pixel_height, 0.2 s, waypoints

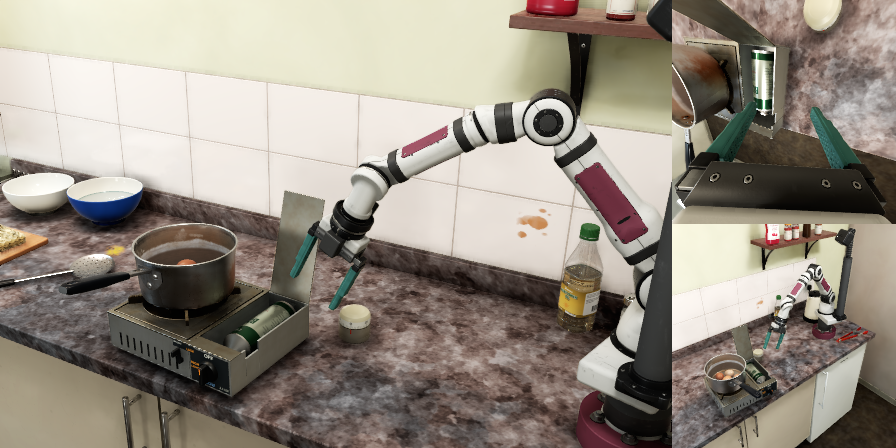R -27 594 1126, -38 90 20, 76 43 -49, 80. Camera 774, 1 39 92, 100 -2 0

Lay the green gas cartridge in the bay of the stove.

R319285183499500499500
